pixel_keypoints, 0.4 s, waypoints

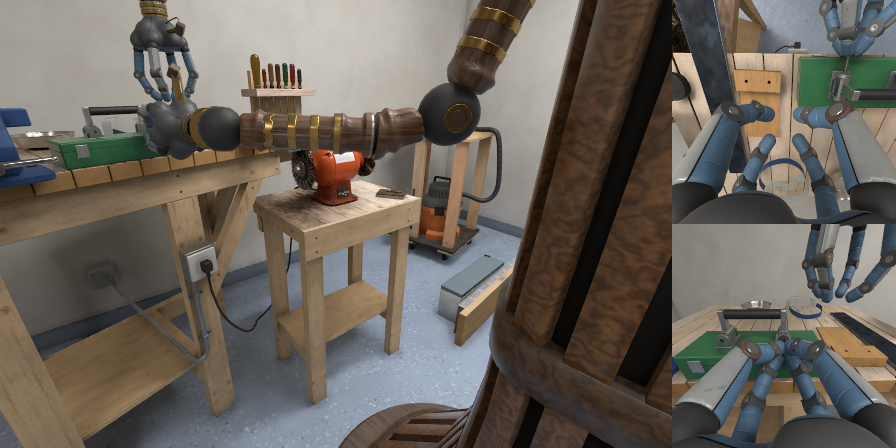R -429 -231 742, -78 -20 60, 47 44 76, 1, tips 0 -9 179, 9 0 179, 1 11 179, -11 -1 179. L -454 -355 856, 1 92 38, 13 38 -92, 44, tips 0 31 179, 32 0 179, 0 -32 179, -31 0 179. Base. Camera 1123, -1 -92 -39

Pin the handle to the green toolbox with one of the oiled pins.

R343356501317351505322357497t502507496i491501495m498485492r515500491 L325232500332306505339306496t500500500i500500500m500500500r500500500 B500500500
